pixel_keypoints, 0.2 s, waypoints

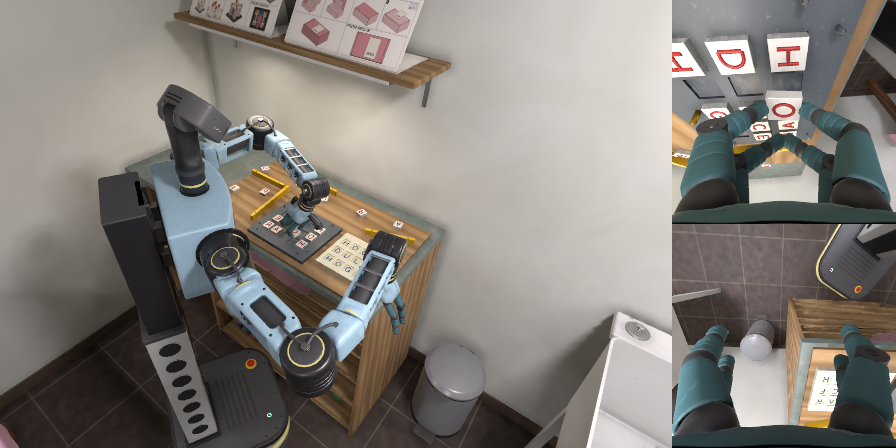R 103 223 1001, -6 77 64, -83 -39 40, 112, tips 19 -66 131, 19 66 131, -19 66 131, -19 -66 131. L -154 11 1371, -41 53 74, -63 42 -66, 27, tips 18 21 130, 19 -22 131, -19 -5 125, -19 5 125. Base. Camera 967, 5 -77 -64

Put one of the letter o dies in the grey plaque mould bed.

R545582500562648500517611500t500500500i500500500m500500500r500500500 L466478501450509503456504496t500472487i500541476m500520487r500480487 B500500500
